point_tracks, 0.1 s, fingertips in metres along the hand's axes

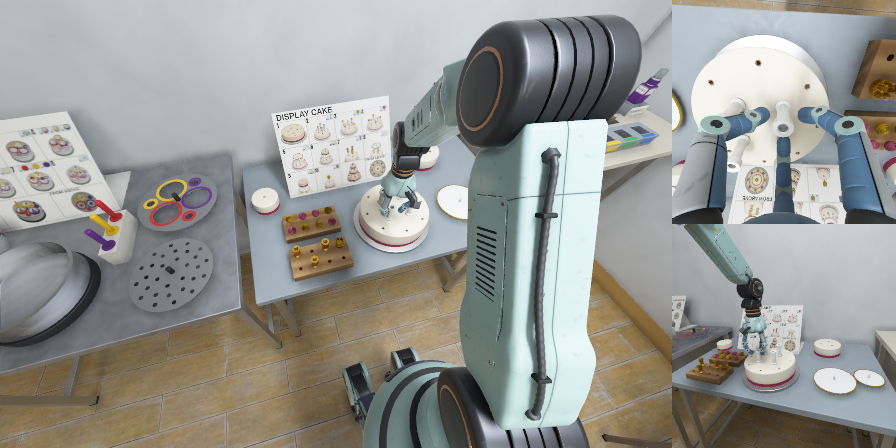R 172 -51 779, 0 57 82, -98 -16 12, 38, tips 0 -27 147, 23 13 147, -24 13 147. Base. Camera 746, 0 -57 -82
0: (398.7, 178.5, 0.681)
1: (400.1, 207.9, 0.776)
2: (381.3, 204.9, 0.782)
3 thumb: (0.000, -0.027, 0.147)
4 index: (0.023, 0.013, 0.147)
5 middle: (-0.024, 0.013, 0.147)
base: (0.000, 0.000, 0.000)

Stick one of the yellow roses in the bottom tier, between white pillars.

0: (399.2, 176.7, 0.675)
1: (400.6, 206.4, 0.770)
2: (381.6, 203.5, 0.777)
3 thumb: (0.000, -0.028, 0.147)
4 index: (0.024, 0.014, 0.147)
5 middle: (-0.023, 0.013, 0.147)
